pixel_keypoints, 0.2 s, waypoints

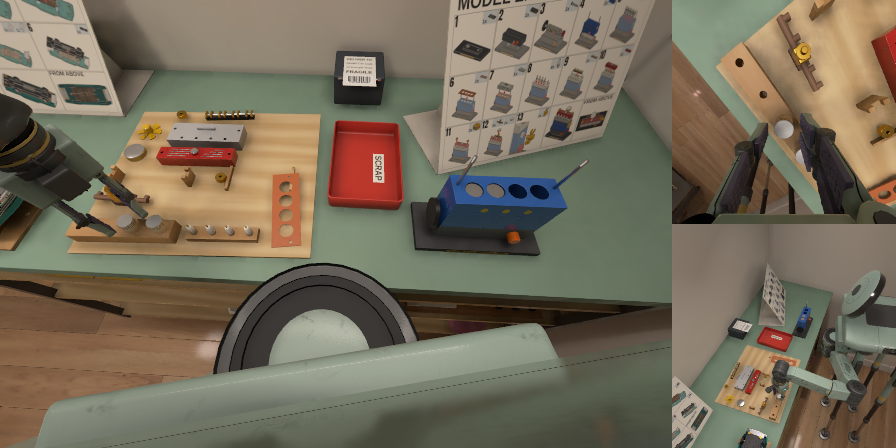R -360 -14 435, 0 48 88, 59 -71 39, 40. Base. Head -8 61. Camera 449, 0 -48 -88

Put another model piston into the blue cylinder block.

R215416506266506505299470505 B500500500
